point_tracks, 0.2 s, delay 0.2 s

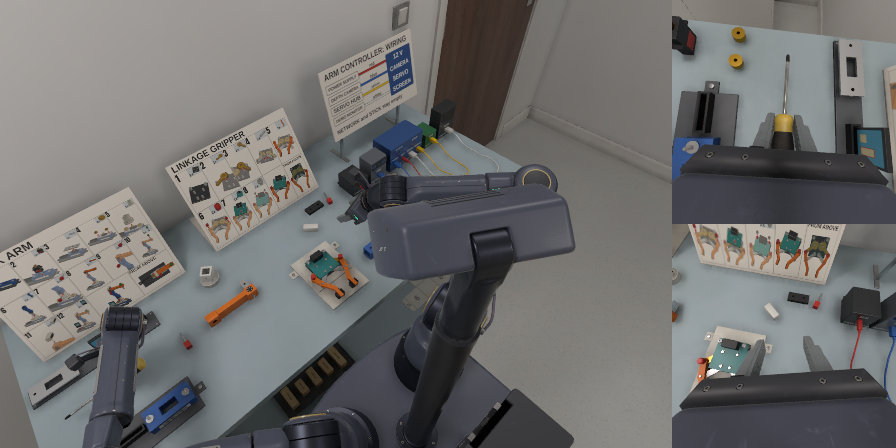R 33 -38 1157, -47 18 86, 55 -70 45, 55. L -547 388 962, -39 79 47, -62 -60 49, 26. Base. Camera 1007, -6 -64 -76
0: (369.0, 200.5, 1.054)
1: (339.5, 219.0, 1.141)
2: (353.3, 201.3, 1.174)
10: (115.0, 352.2, 0.906)
11: (105.3, 376.2, 0.974)
12: (112.0, 391.6, 0.951)
base: (0.000, 0.000, 0.000)

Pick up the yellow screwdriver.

0: (353.9, 196.0, 1.021)
1: (325.9, 221.4, 1.100)
2: (333.6, 199.7, 1.135)
10: (142.5, 322.8, 0.905)
11: (138.3, 344.6, 0.986)
12: (141.5, 351.3, 0.977)
